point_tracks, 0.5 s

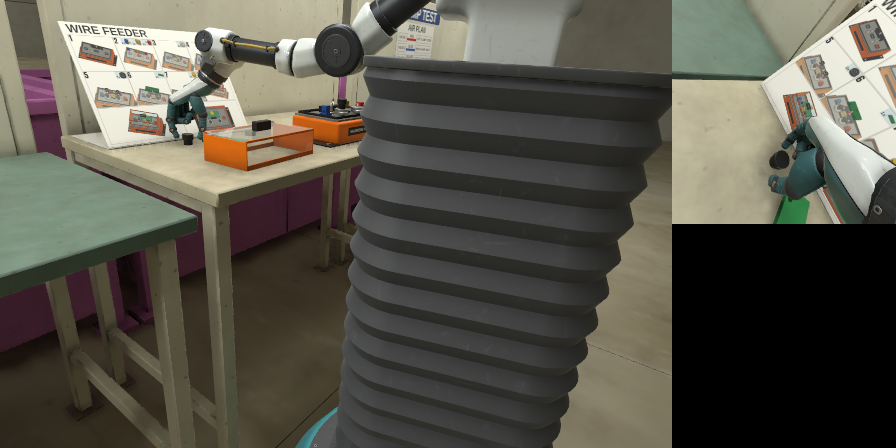R -368 -225 1036, -6 92 38, -100 -7 1, 28, tips 15 17 125, 15 77 126, 6 44 74, -10 40 66, -22 39 60. Base. Camera 1089, 6 -92 -38
0: (183.1, 82.0, 0.990)
1: (196.8, 133.2, 1.036)
2: (177.5, 132.0, 1.037)
3: (0.015, 0.017, 0.125)
4: (0.015, 0.077, 0.126)
5: (0.006, 0.044, 0.074)
6: (-0.010, 0.040, 0.066)
7: (-0.022, 0.039, 0.060)
base: (0.000, 0.000, 0.000)

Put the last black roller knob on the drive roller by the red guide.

0: (183.1, 82.0, 0.990)
1: (193.9, 133.0, 1.036)
2: (180.5, 132.2, 1.037)
3: (0.015, 0.027, 0.125)
4: (0.015, 0.065, 0.126)
7: (-0.021, 0.039, 0.060)
